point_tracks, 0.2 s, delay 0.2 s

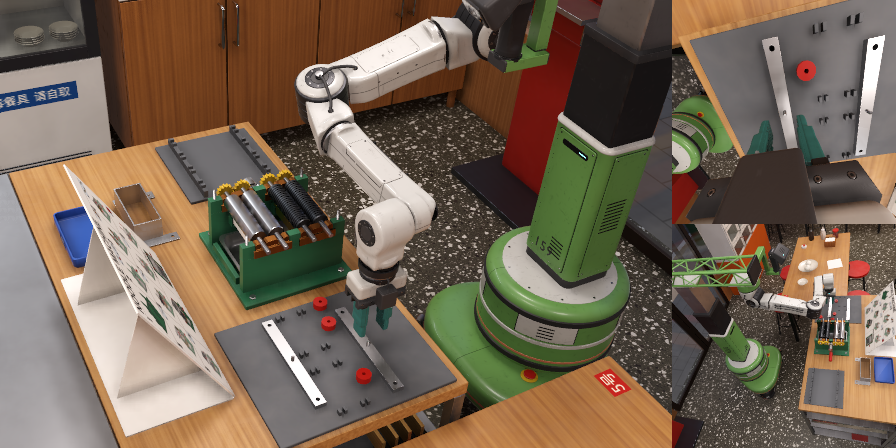R 63 179 1506, -6 79 61, -88 24 -40, 36. Base. Camera 1953, 6 -79 -61
0: (376.3, 272.8, 1.432)
1: (383.4, 318.3, 1.517)
2: (356.4, 327.3, 1.494)
base: (0.000, 0.000, 0.000)

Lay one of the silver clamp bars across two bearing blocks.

0: (375.6, 274.9, 1.433)
1: (382.8, 320.3, 1.518)
2: (355.7, 329.4, 1.495)
